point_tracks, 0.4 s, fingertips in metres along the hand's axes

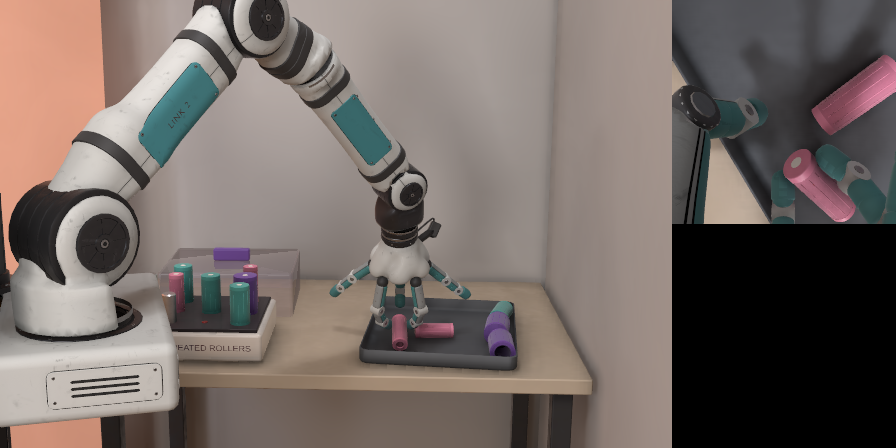R 109 150 1660, 4 85 53, -7 53 -84, 47, tips 0 -31 147, 112 -37 130, 19 25 147, -19 25 147, -112 -36 129. Base. Camera 554, 0 -98 -22
0: (398.5, 252.4, 1.596)
1: (399.0, 299.0, 1.688)
2: (398.4, 323.0, 1.632)
3 thumb: (0.000, -0.031, 0.147)
4 index: (0.112, -0.037, 0.130)
5 middle: (0.019, 0.025, 0.147)
6 ring: (-0.019, 0.025, 0.147)
7 little: (-0.112, -0.036, 0.129)
base: (0.000, 0.000, 0.000)

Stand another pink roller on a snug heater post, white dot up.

0: (398.7, 247.6, 1.579)
1: (398.9, 288.0, 1.680)
2: (398.2, 314.8, 1.629)
3 thumb: (0.000, -0.032, 0.147)
4 index: (0.113, -0.037, 0.129)
5 middle: (0.017, 0.025, 0.147)
6 ring: (-0.017, 0.025, 0.147)
7 little: (-0.113, -0.037, 0.129)
